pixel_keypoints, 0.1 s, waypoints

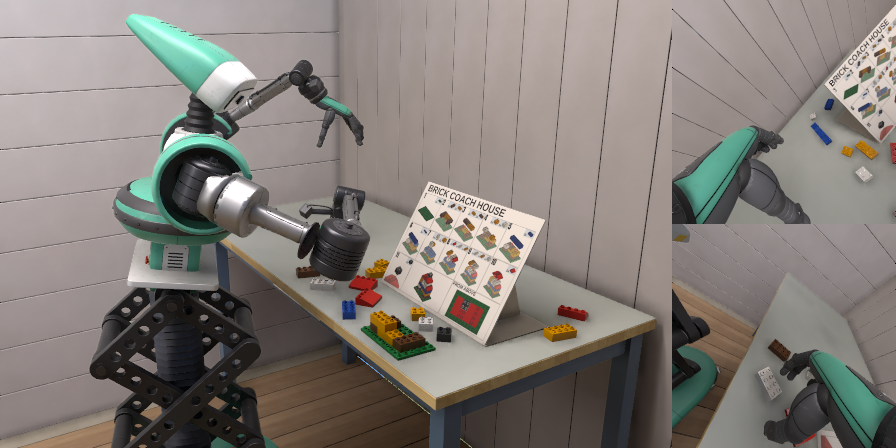R -18 99 1637, 1 96 29, -34 -27 90, 67, tips 15 6 125, 24 87 125, 7 88 125, -10 40 66, -21 39 59. L 11 -233 1814, 1 96 30, -97 8 -21, 96, tips 15 12 123, 21 -106 124, 4 -106 125, -13 -107 122, -28 -104 102. Base. Camera 1426, -1 -96 -30

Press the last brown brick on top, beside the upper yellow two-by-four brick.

R478483548483554551474540544t500500500i500499500m500500500r500500500l500500499 L502314500483379500522376500 B500500500
